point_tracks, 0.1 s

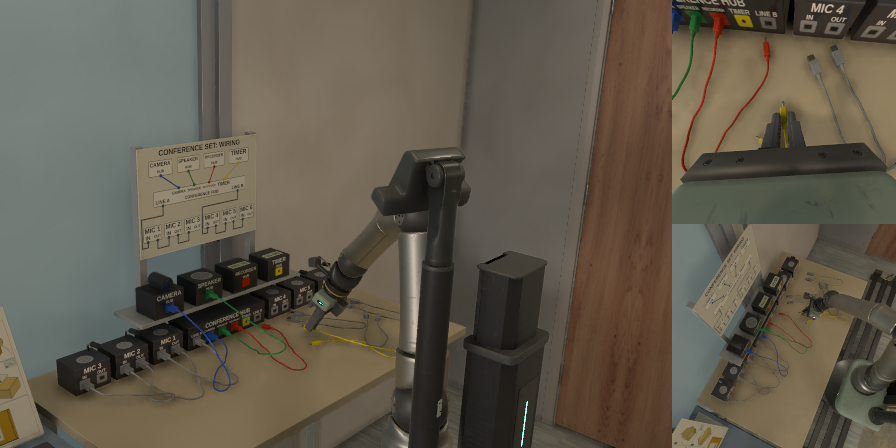R -61 258 1848, -47 75 47, 48 -23 85, 9. Base. Camera 806, 4 -96 -28
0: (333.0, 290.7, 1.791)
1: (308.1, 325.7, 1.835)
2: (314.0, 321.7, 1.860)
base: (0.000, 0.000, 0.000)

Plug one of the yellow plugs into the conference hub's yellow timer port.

0: (315.0, 288.9, 1.784)
1: (292.1, 323.0, 1.836)
2: (296.7, 320.3, 1.852)
